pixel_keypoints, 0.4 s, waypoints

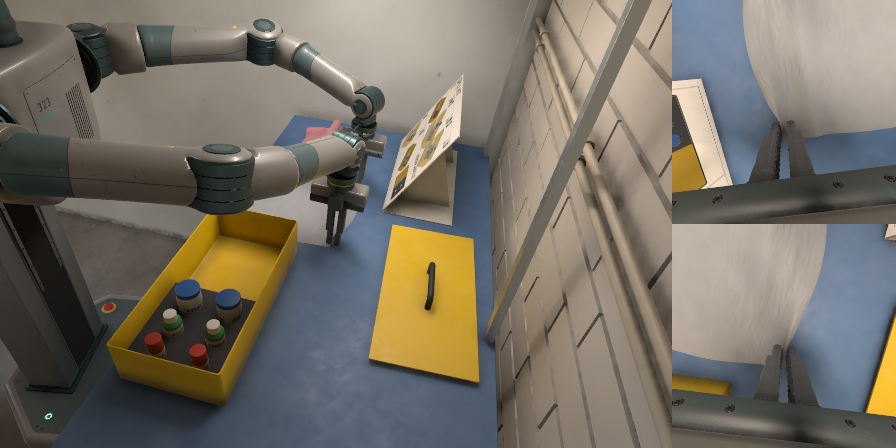R -6 37 1145, -10 77 64, 96 23 -13, 10. L 56 -115 1337, -10 77 64, -96 -23 13, 11. Base. Camera 765, 6 -77 -63

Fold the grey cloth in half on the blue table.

R497464504488518503496521504 L519387503511438502518441503 B500500500
